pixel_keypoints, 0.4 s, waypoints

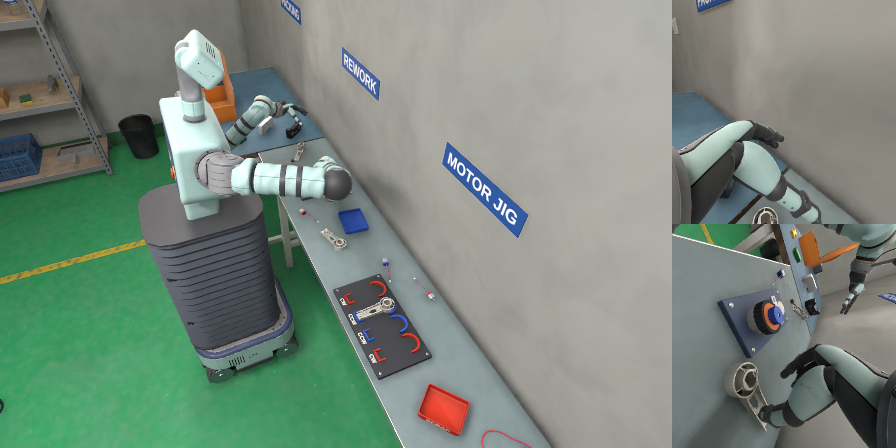R -13 -149 1611, 40 54 74, -38 -64 67, 28, tips 13 11 105, 13 68 105, 5 37 62. L -142 -459 1782, 79 50 37, -11 70 -71, 81, tips 13 10 103, 18 -89 104, 3 -90 105. Base. Camera 1080, 0 -71 -70

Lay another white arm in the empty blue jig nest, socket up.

R486427523502461520496448524t500500500i500500500m500500499 L444316500t500500500i500500500m500500500
